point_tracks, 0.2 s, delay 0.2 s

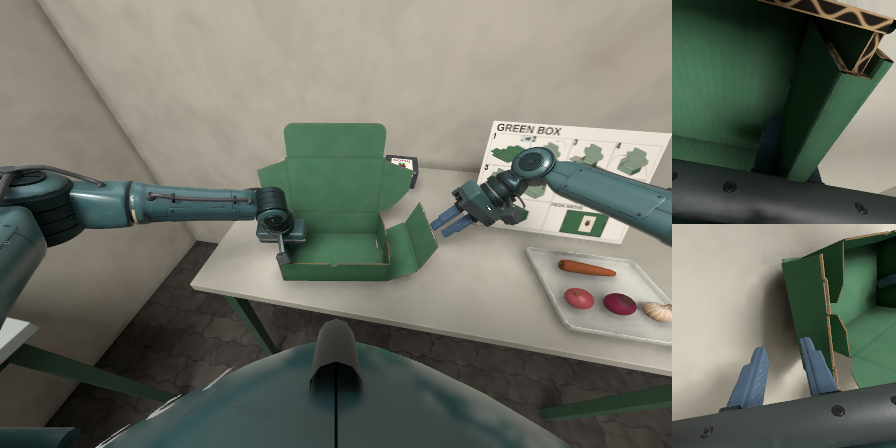R 259 11 549, -58 57 58, -82 -41 -41, 34. L -128 60 624, 0 45 89, -100 -1 0, 9. Base. Head 0 45. Camera 504, 0 -71 -71
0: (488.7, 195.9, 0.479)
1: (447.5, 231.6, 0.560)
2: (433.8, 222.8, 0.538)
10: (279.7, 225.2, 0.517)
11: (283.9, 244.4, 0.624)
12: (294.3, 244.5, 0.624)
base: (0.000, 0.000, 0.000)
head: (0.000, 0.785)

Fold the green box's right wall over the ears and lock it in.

0: (486.5, 199.7, 0.490)
1: (445.0, 234.2, 0.568)
2: (432.2, 224.9, 0.545)
10: (280.2, 227.8, 0.523)
11: (286.0, 246.2, 0.630)
12: (293.1, 246.3, 0.630)
